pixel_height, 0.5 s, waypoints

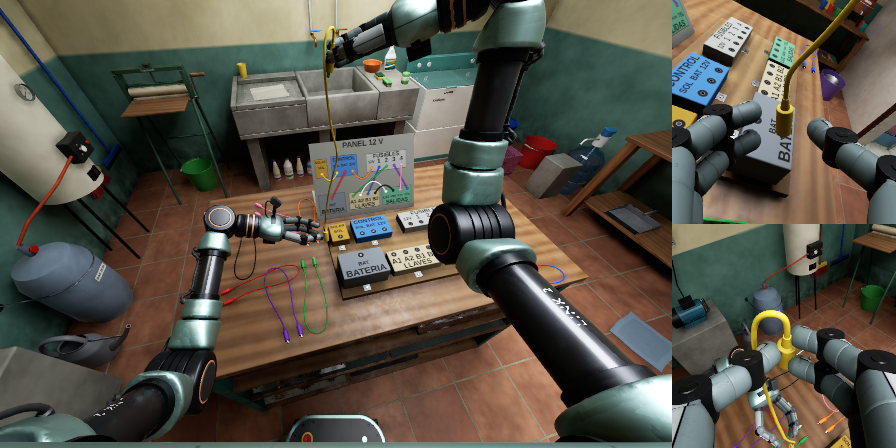R 2 107 451, -87 40 28, 33 6 94, 4, tips 0 -11 145, 12 11 146, -12 10 146. L -57 511 426, 93 33 16, 28 -38 -88, 32, tips 0 25 146, 12 -24 147, -12 -24 147. Base. Head 0 48. Camera 746, 0 74 67, 100 0 0

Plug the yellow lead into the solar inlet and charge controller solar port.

R336053639500500500496t500510496i500492497m500493497 L321232230498502505492t500494499i500504499m500505499 B500500500
